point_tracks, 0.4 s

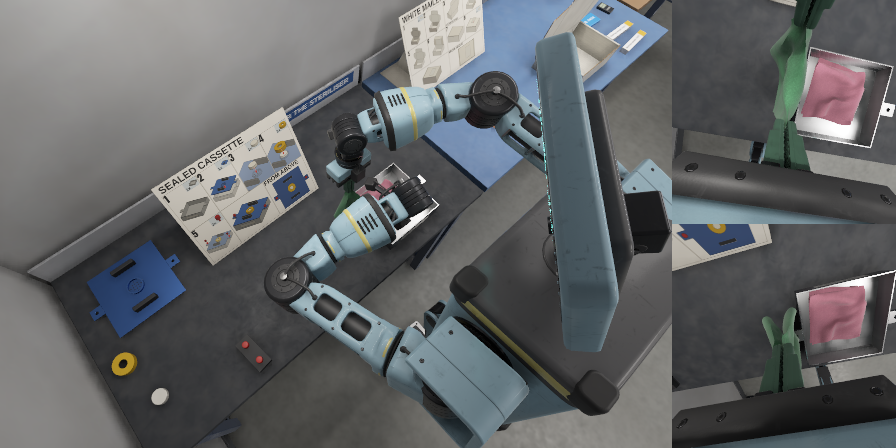R 35 -101 1015, 3 48 88, 75 -59 30, 2. L 119 -10 986, -20 22 95, 77 -56 29, 4. Base. Camera 1089, 2 -42 -91
0: (348.0, 158.3, 0.910)
1: (344.9, 188.2, 1.012)
2: (350.8, 183.8, 1.019)
10: (395.8, 207.5, 0.872)
11: (382.8, 216.7, 0.990)
12: (376.3, 221.6, 0.983)
base: (0.000, 0.000, 0.000)

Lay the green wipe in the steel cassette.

0: (347.7, 158.4, 0.910)
1: (344.9, 188.2, 1.012)
2: (350.4, 184.0, 1.018)
10: (395.5, 207.7, 0.872)
11: (382.9, 216.6, 0.990)
12: (375.8, 222.0, 0.983)
base: (0.000, -0.015, 0.000)
